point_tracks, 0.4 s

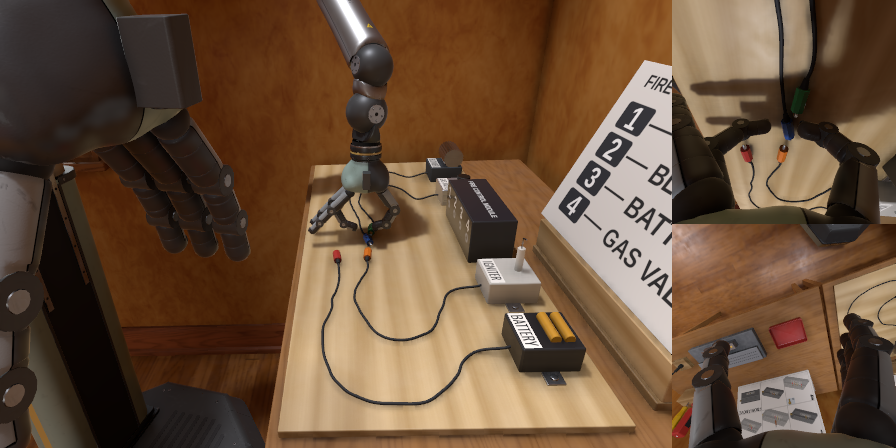R -105 40 231, 3 89 46, 27 -45 85, 126, tips 0 -75 145, 23 74 147, 0 74 147, -23 74 147. L 57 12 920, 1 93 36, 100 0 -2, 27, tips 0 23 129, 23 -102 129, 0 -21 130, -23 -102 129. Base. Camera 452, -3 -89 -46
0: (52.4, 48.6, 0.176)
1: (-1.7, 419.3, 0.168)
2: (201.9, 233.3, 0.293)
3: (0.000, -0.075, 0.145)
4: (0.023, 0.074, 0.147)
5: (0.000, 0.074, 0.147)
6: (-0.023, 0.074, 0.147)
10: (364.6, 171.1, 0.876)
11: (375.2, 229.2, 0.919)
12: (351.9, 229.1, 0.920)
13: (0.000, 0.023, 0.129)
14: (0.023, -0.102, 0.129)
15: (0.000, -0.021, 0.130)
16: (-0.023, -0.102, 0.129)
base: (0.000, 0.000, 0.000)

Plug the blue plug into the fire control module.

0: (52.6, 48.4, 0.176)
1: (-1.6, 418.9, 0.168)
2: (201.9, 233.2, 0.293)
10: (364.7, 176.7, 0.881)
11: (375.3, 234.2, 0.924)
12: (352.1, 234.2, 0.925)
14: (0.023, -0.102, 0.130)
15: (0.000, -0.021, 0.131)
16: (-0.023, -0.102, 0.130)
